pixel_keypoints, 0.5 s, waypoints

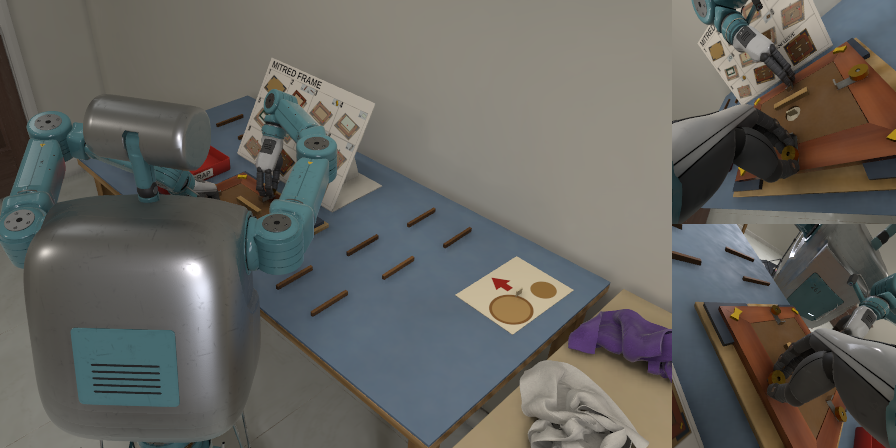R -170 -90 1709, -1 81 58, -38 54 -75, 19, tips 16 29 125, 24 63 125, 7 62 126. L -316 -10 1598, 0 82 58, -37 54 -76, 19, tips 14 -30 124, 24 -63 125, 7 -64 125. Base. Camera 973, 0 -81 -58

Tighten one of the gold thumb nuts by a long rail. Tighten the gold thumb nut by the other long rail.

R432388501438445496432450505t500509498i500497499m500496499 L367430500368496505375489496t503489497i499506498m500505498 B500500500
